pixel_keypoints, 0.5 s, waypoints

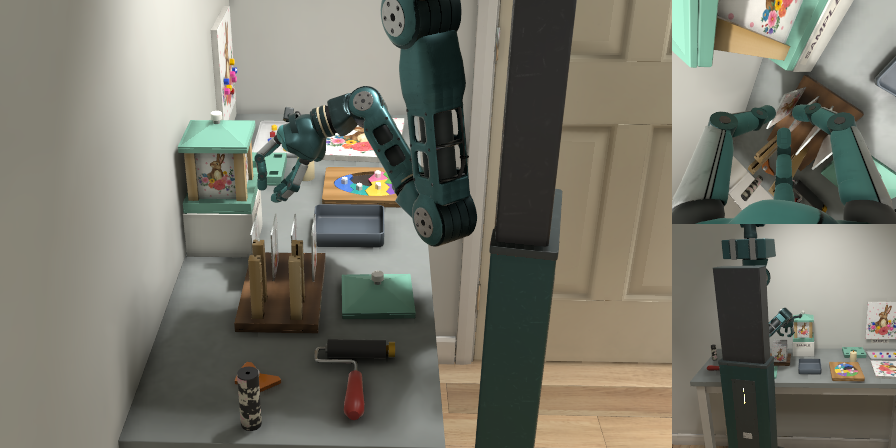R -119 -67 1783, -50 78 36, 86 49 14, 25, tips 0 -21 152, 18 10 153, -18 10 152. Base. Camera 974, -1 -88 -48

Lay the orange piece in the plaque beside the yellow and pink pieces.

R417412430377498410402510423t500501500i500500500m500500500 B500500500
